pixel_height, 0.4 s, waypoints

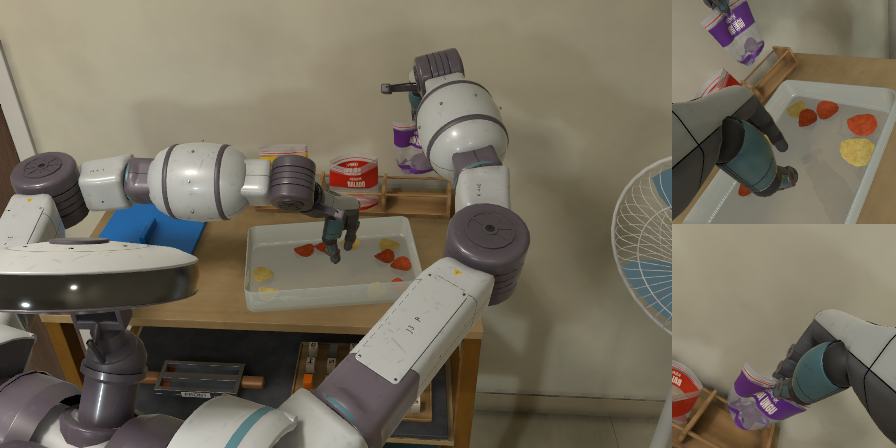R 161 707 1395, 1 96 27, 6 -27 96, 0, tips 21 48 155, 30 66 156, 5 62 154. L -23 871 1144, 1 100 2, -52 2 -85, 13, tips 22 -35 153, 23 -82 155, 9 -54 93. Camera 947, -2 58 82, 100 4 0

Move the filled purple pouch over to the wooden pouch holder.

R419121234499499501501t501517495i499489496m501497499 L340248075500500500499t500500500i499500499m500500500
